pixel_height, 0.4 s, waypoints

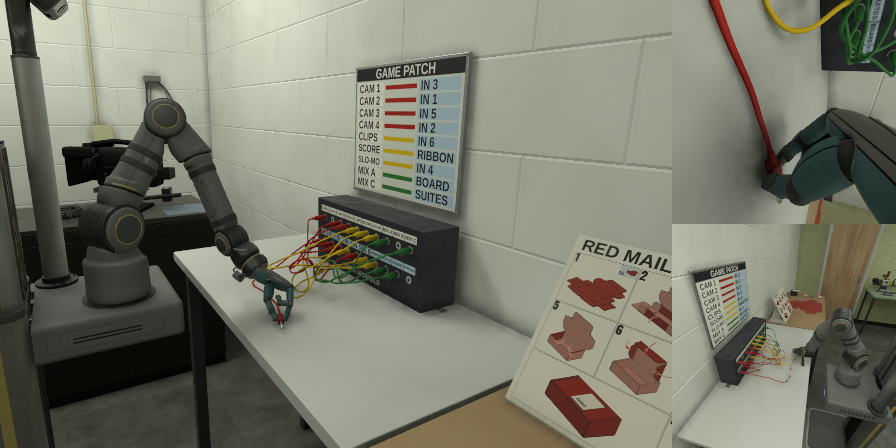R -121 447 954, 11 76 -64, 99 -1 16, 2, tips 13 29 104, 14 50 106, 5 37 57. Base. Camera 459, 0 24 97, 100 -1 0

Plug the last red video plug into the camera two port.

R282281080492479501498t502511496i501487495m500500497 B500500500
